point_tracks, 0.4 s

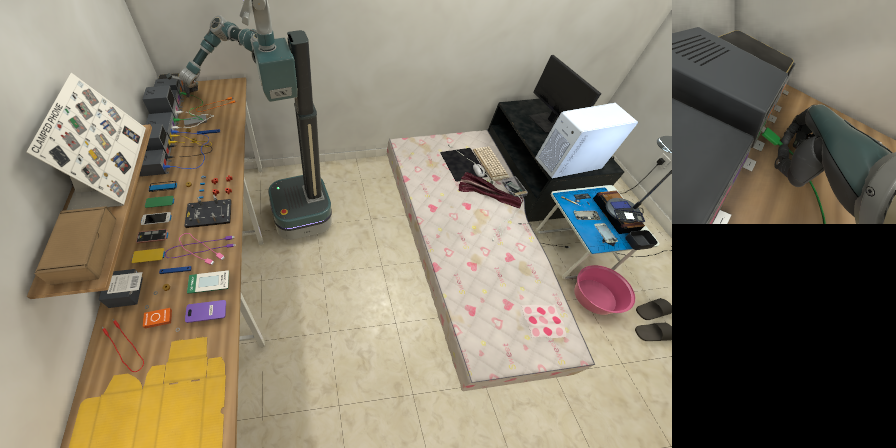R -902 -786 2223, -26 60 76, -14 -80 59, 0, tips 18 38 106, 19 52 107, 7 43 69, -10 40 61, -21 40 55. Base. Camera 1305, -1 -60 -80
0: (186.7, 77.0, 2.132)
1: (187.5, 95.7, 2.217)
2: (187.8, 93.8, 2.229)
3: (0.018, 0.038, 0.106)
4: (0.019, 0.052, 0.107)
5: (0.007, 0.043, 0.069)
6: (-0.010, 0.040, 0.061)
7: (-0.021, 0.040, 0.055)
base: (0.000, 0.000, 0.000)

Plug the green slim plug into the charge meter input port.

0: (186.1, 75.4, 2.125)
1: (187.0, 94.2, 2.210)
2: (187.3, 92.3, 2.222)
3: (0.018, 0.042, 0.105)
4: (0.020, 0.049, 0.106)
5: (0.007, 0.044, 0.067)
6: (-0.010, 0.041, 0.059)
7: (-0.022, 0.041, 0.054)
